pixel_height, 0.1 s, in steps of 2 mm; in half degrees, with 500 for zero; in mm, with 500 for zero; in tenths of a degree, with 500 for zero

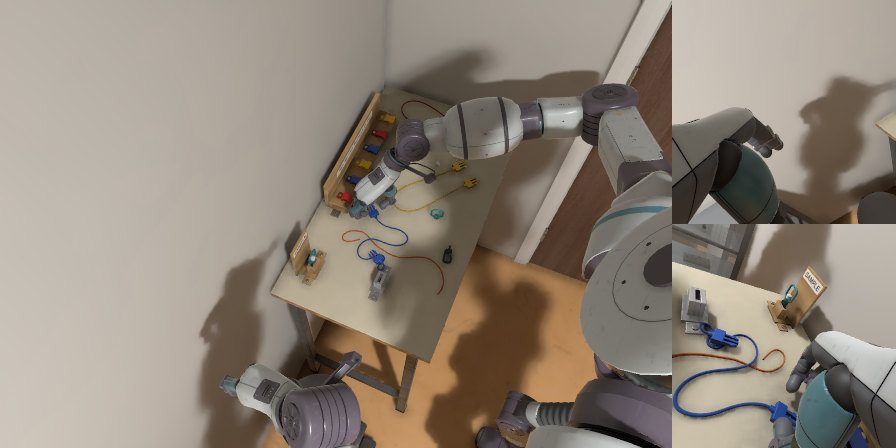R 34 1331 803, -1 100 0, -91 -1 -42, 21, tips 24 29 133, 25 87 135, 9 54 93. L -154 1000 221, 0 100 0, 90 0 -44, 119, tips 21 14 152, 30 -130 154, 6 -130 154. Base. Camera 2130, -4 87 50, 100 5 0

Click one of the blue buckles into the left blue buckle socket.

R372212393500505500493t500504500i500495500m500500499 L275401565 B500500500
